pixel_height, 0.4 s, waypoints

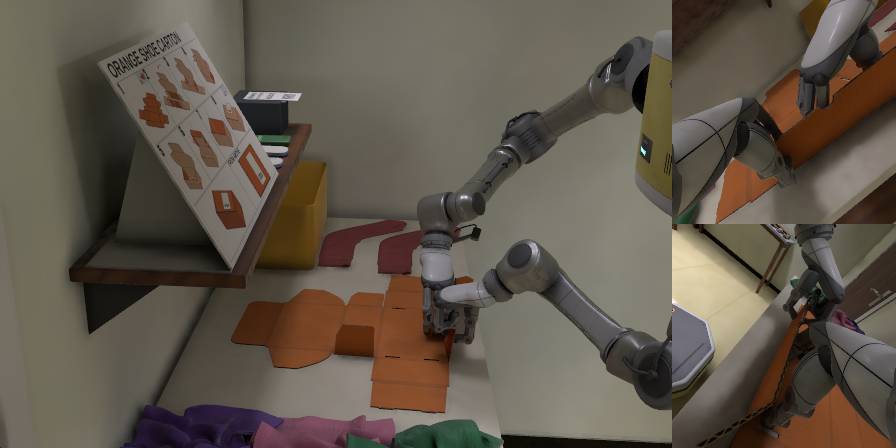R 227 785 1523, -3 100 -5, -10 -5 -99, 96, tips 9 -7 133, 25 109 136, 7 101 137, -11 109 131. L 222 761 1396, -18 98 5, 95 19 -23, 6, tips 16 -30 122, 20 -55 118, 7 -50 70, -11 -47 60. Base. Camera 803, 0 35 94, 100 -1 0

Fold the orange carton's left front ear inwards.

R439322009504500498481t501508502i500500500m499498500r500501500 L444336043500500501494t501484496i500504500m500501499r500501501 B500500500
